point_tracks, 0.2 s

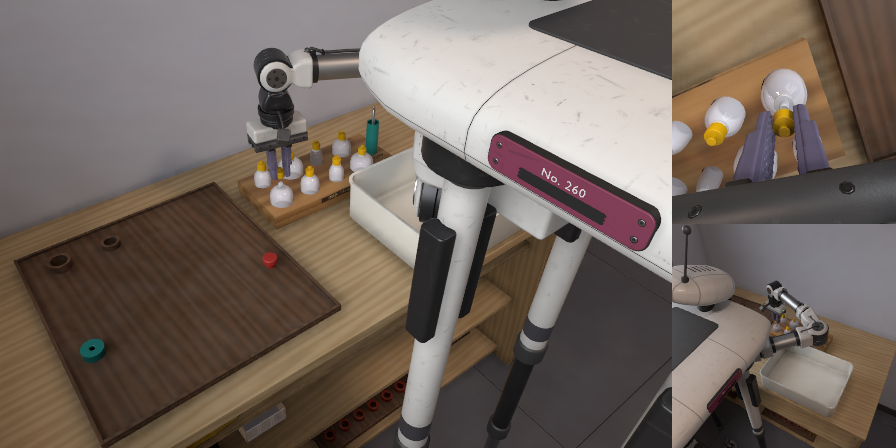R -117 -109 1147, -1 77 64, -89 28 -35, 17. Base. Camera 1528, 1 -77 -64
0: (275.8, 119.6, 1.070)
1: (287.3, 168.3, 1.154)
2: (270.8, 172.8, 1.141)
base: (0.000, 0.000, 0.000)

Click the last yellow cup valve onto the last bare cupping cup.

0: (275.9, 122.7, 1.074)
1: (285.5, 171.6, 1.156)
2: (273.0, 175.0, 1.146)
